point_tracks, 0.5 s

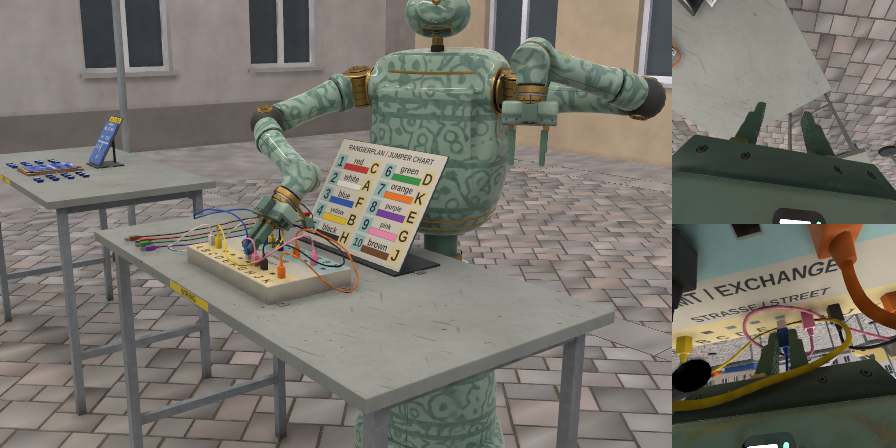R -198 50 1718, -57 78 -27, 62 18 -77, 14. L 400 -134 1553, -4 100 9, 97 6 -24, 50. Base. Camera 1395, -1 -97 -24
0: (280.0, 204.8, 1.750)
1: (245.8, 243.2, 1.731)
2: (253.5, 246.2, 1.705)
10: (529.2, 101.4, 1.543)
11: (542.9, 159.8, 1.545)
12: (508.4, 158.5, 1.562)
base: (0.000, 0.000, 0.000)

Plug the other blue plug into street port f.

0: (280.4, 206.5, 1.751)
1: (247.5, 245.3, 1.728)
2: (251.9, 247.1, 1.712)
10: (529.3, 101.5, 1.543)
11: (543.0, 159.9, 1.545)
12: (508.5, 158.6, 1.562)
